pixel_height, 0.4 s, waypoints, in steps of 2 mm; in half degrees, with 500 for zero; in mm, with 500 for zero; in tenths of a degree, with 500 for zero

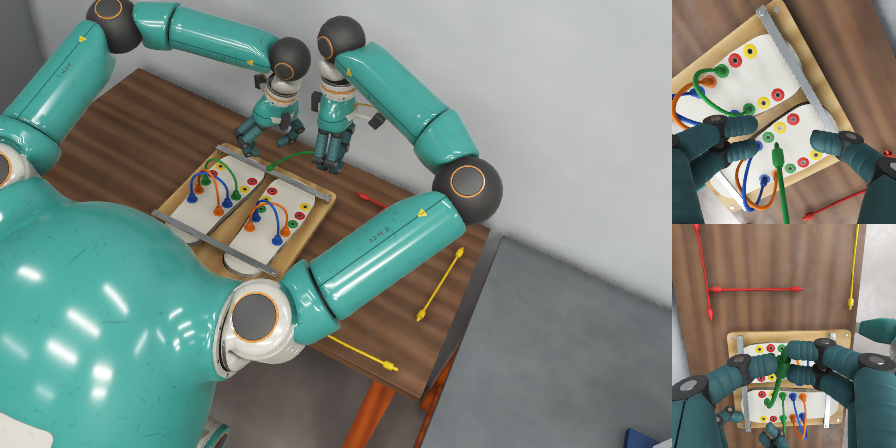R 112 734 753, 11 99 -11, -40 -5 -91, 5, tips 0 -13 129, 12 10 131, -12 9 130. L -13 831 876, -11 99 9, 88 5 48, 43, tips 0 30 130, 12 -29 131, -12 -29 131. Base. Camera 1752, 12 76 64, 99 -15 0

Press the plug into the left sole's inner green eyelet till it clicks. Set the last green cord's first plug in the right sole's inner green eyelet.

R334163509500500500495t500506497i500496498m500494497 L270163452500498500487t500494500i500509500m500509500 B500500500
